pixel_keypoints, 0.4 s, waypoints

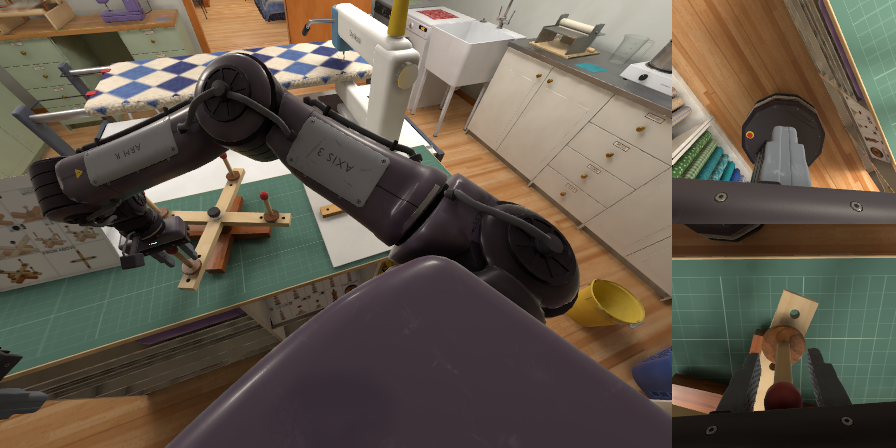R -383 85 556, 0 59 81, -92 32 -23, 42. L -419 243 306, -1 58 81, 27 -78 56, 0. Base. Head -44 54. Camera 655, 0 -59 -81

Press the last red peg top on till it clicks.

R324520552365551543339564543 L099776501202751500187777500 B500499500 E502500
